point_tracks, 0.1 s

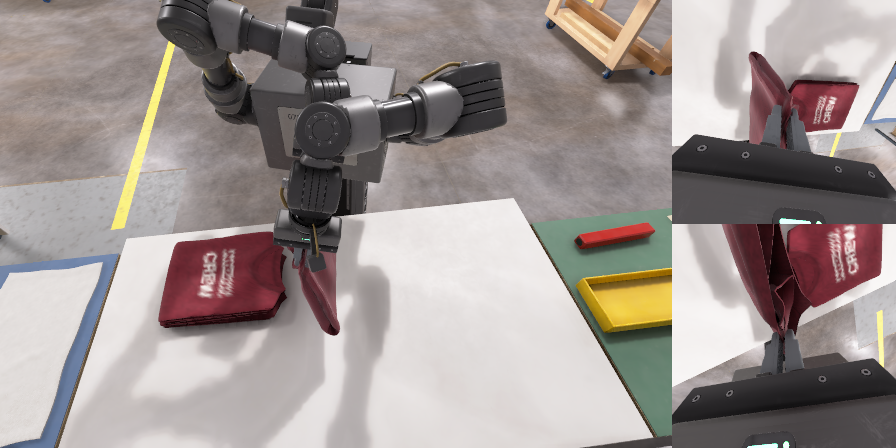R -49 -112 807, -15 60 79, -99 -15 -8, 6. L -63 69 666, -15 59 79, -99 -14 -9, 9. Base. Camera 956, -3 -61 -79
0: (320.4, 134.9, 0.712)
1: (319.7, 176.4, 0.808)
2: (309.0, 174.7, 0.806)
10: (308.0, 221.8, 0.571)
11: (294.8, 257.5, 0.664)
12: (309.9, 259.5, 0.667)
base: (0.000, 0.000, 0.000)

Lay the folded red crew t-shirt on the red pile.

0: (318.6, 134.9, 0.712)
1: (317.9, 176.3, 0.808)
2: (307.8, 174.8, 0.806)
10: (305.7, 221.5, 0.572)
11: (294.1, 257.4, 0.665)
12: (307.0, 259.1, 0.668)
base: (0.000, 0.000, -0.090)
